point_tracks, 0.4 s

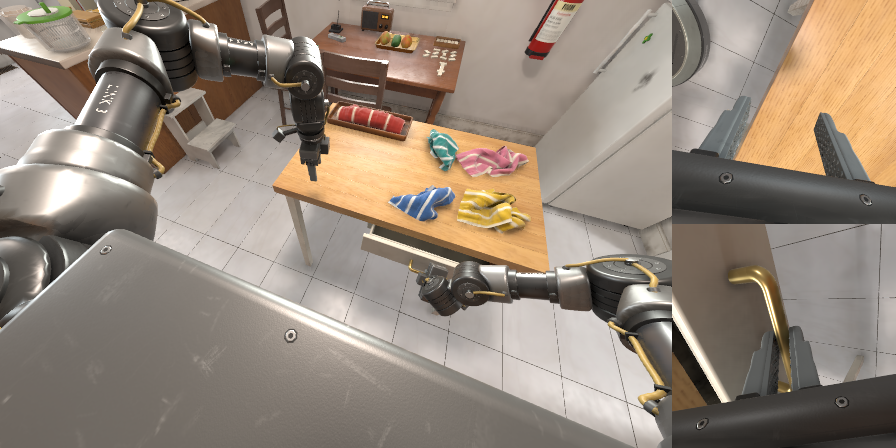R 312 176 767, 22 -2 98, -30 95 9, 12. L -63 -170 690, 0 48 88, 14 -87 47, 60. Base. Camera 1490, 0 -54 -84
0: (433.6, 284.6, 0.650)
1: (427.8, 270.1, 0.765)
2: (424.7, 278.7, 0.768)
10: (310.7, 135.8, 0.584)
11: (316.9, 158.1, 0.709)
12: (312.2, 177.8, 0.671)
base: (0.000, 0.000, 0.000)

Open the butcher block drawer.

0: (430.7, 302.8, 0.622)
1: (424.3, 286.8, 0.738)
2: (422.3, 292.4, 0.740)
10: (310.4, 135.8, 0.582)
11: (316.7, 158.1, 0.707)
12: (312.0, 178.0, 0.669)
